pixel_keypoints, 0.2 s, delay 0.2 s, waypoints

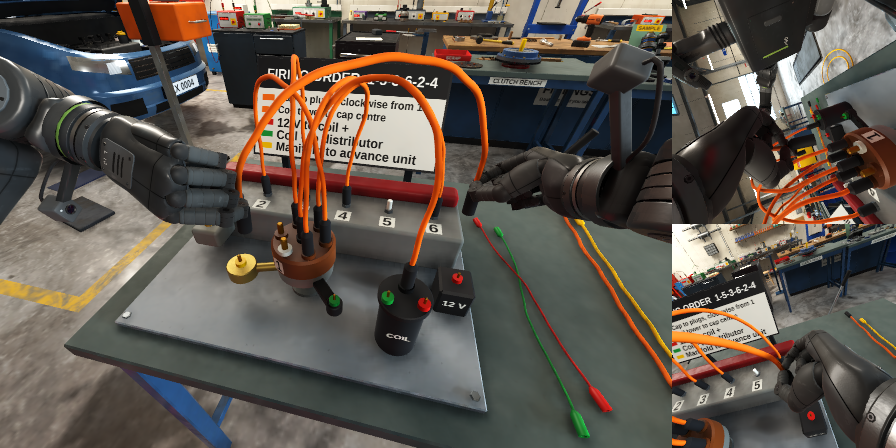R 191 -52 399, -62 17 76, 62 -50 61, 0, tips 18 37 106, 19 54 108, 7 45 62, -10 44 56, -22 42 50. L -101 -29 325, 79 6 61, -48 -56 68, 0, tips 18 -37 107, 19 -53 109, 6 -46 62, -10 -43 56, -22 -42 51. Base. Head 0 30. Camera 449, 0 -77 -64

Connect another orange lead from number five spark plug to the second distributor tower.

R741401500630450497636439503t501513493i503487492m500501500r500500500l500500500 L284437495411453504416469495t501486492i503514491m500500500r500499500l500500500 B515548478 E499501
